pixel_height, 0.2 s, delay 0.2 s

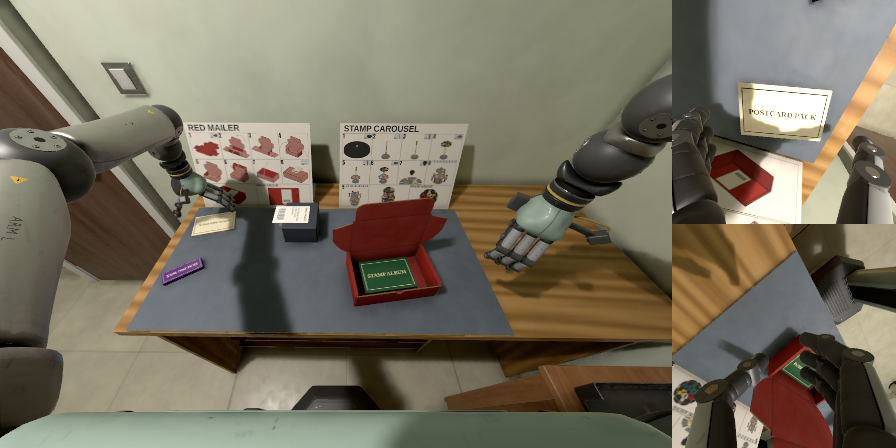R 367 407 285, -14 99 -3, -53 -10 -85, 35, tips 0 -27 145, 23 26 147, 0 26 147, -23 26 147. L -438 531 538, 3 100 0, -97 3 -24, 126, tips 0 87 138, 23 -86 139, 0 -85 139, -23 -86 139. Base. Head 0 48. Camera 611, 0 75 67, 100 0 0

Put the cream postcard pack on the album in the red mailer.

R502250204500500500501t500499500i500500500m500500500r500500499 L209214058500500500500t500499500i500499500m500500500r500500500 B500500500
